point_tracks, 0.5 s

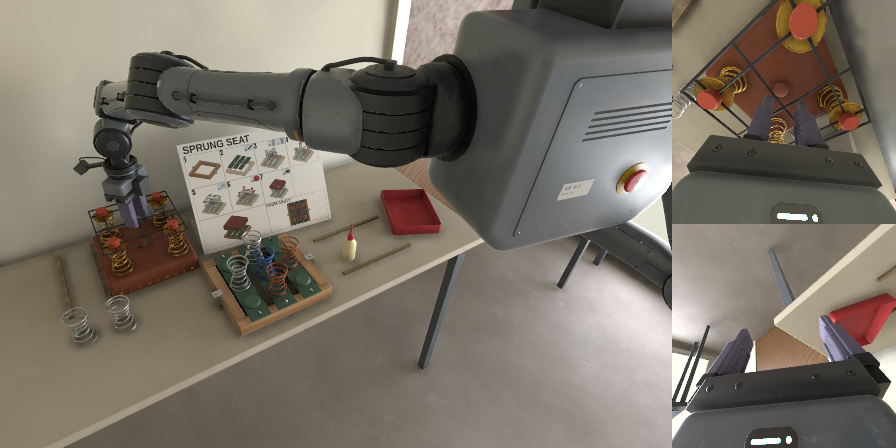R 423 1 1098, -17 53 83, -98 -12 -12, 94. L -474 -17 1016, -6 78 62, 20 -60 77, 32. Base. Camera 773, 5 -78 -62
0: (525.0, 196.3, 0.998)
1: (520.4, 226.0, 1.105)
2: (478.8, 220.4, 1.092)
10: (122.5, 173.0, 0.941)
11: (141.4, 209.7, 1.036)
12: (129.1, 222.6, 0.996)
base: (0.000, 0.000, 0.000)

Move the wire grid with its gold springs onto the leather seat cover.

0: (525.3, 196.3, 0.998)
1: (520.7, 226.0, 1.105)
2: (479.2, 220.5, 1.091)
10: (123.0, 173.8, 0.942)
11: (143.4, 208.7, 1.043)
12: (127.6, 225.3, 0.991)
